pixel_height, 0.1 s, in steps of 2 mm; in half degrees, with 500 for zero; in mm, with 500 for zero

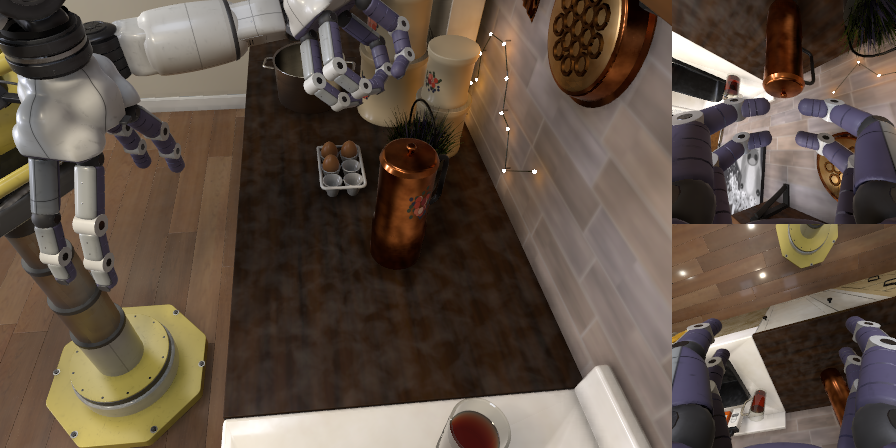R -308 500 477, 0 100 0, 17 0 99, 202, tips 29 -117 235, 29 116 235, -29 116 235, -29 -116 235. L 83 454 721, 56 71 -44, 62 0 79, 40, tips 29 33 211, 29 -33 210, -29 -32 210, -29 32 211. Camera 1765, 1 74 67, 100 -1 0

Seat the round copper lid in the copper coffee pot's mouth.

R124208633500500500500 L364081659501500502499t500500500i500500500m500500500r500500500
